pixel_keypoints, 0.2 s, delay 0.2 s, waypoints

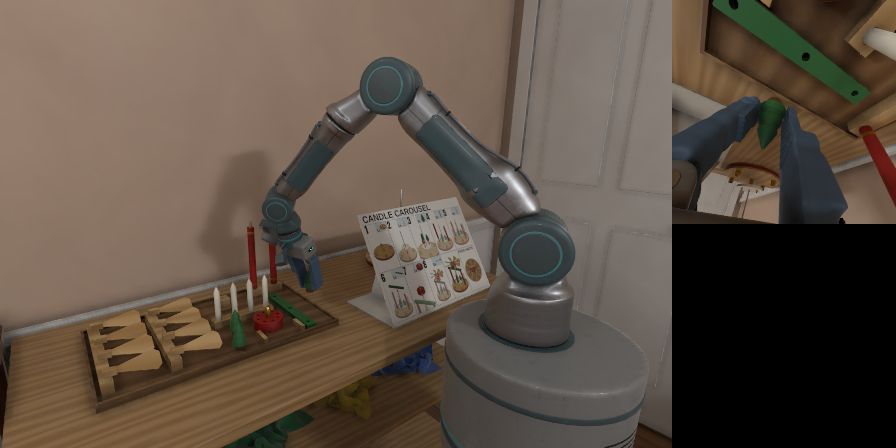R -82 158 1090, 22 83 50, -79 -15 60, 31. Base. Camera 507, 0 -97 -25

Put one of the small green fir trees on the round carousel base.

R479489532491541547486539527 B500500500
